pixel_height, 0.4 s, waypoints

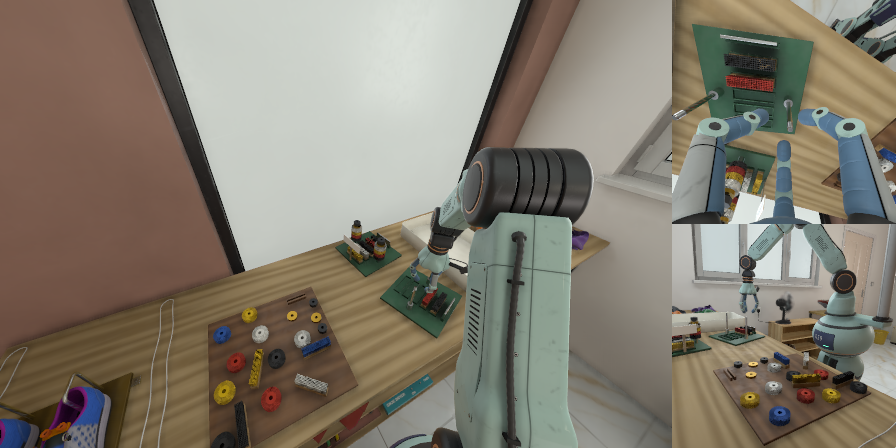R 307 604 508, 0 100 0, -92 0 -39, 41, tips 0 -29 147, 24 14 147, -25 14 146. Base. Camera 780, 0 58 81, 100 0 0

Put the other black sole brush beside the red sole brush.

R391303165499470501502t500500500i501501500m499501500 B500500500
